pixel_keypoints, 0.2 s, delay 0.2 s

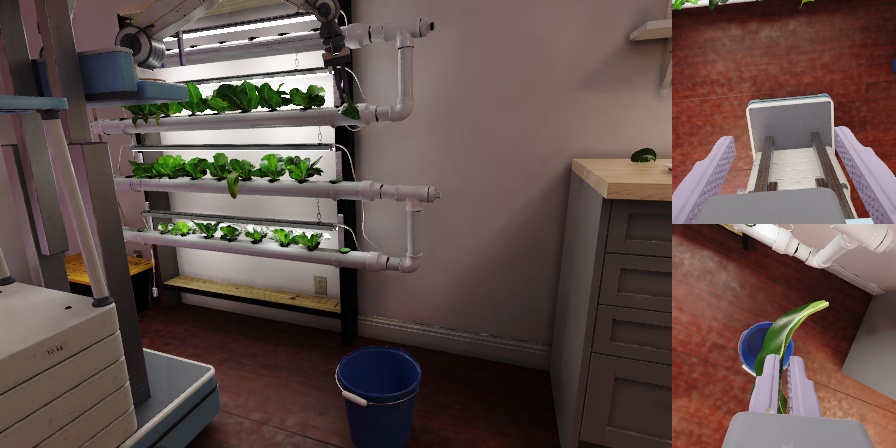R 27 -391 1226, 22 86 46, 98 -18 -13, 6. L -625 -616 1526, 3 97 24, 92 7 -39, 80. Camera 1065, -3 -97 -24

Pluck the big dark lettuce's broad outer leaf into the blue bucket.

R522244461537305441542301442 L333209500
